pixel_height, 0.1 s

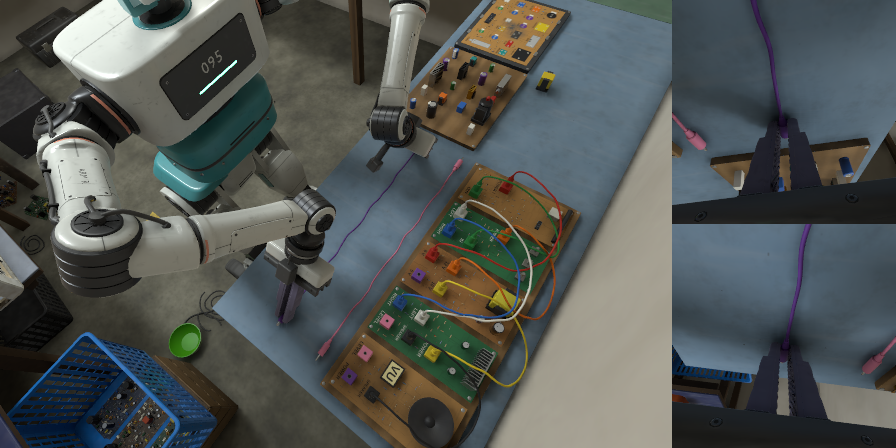R -178 729 171, -34 82 -46, 80 0 -61, 10. L 139 729 587, 35 82 45, -80 0 61, 10. Base. Camera 745, -9 89 45, 100 10 0

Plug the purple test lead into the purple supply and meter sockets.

R283310030500500500490 L418141030500500500490 B500500500
